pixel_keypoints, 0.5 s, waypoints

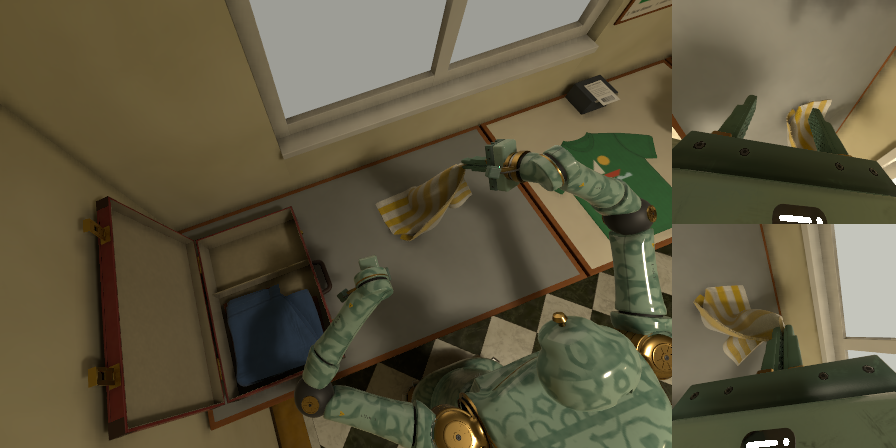R 340 -156 837, -49 -21 85, -29 -87 -39, 3. L 106 142 939, 11 1 99, -27 -96 4, 70. Base. Camera 1110, -7 -41 -91

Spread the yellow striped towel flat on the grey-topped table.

R686406434638405441637396443 L539585475539547473554591472 B500500500
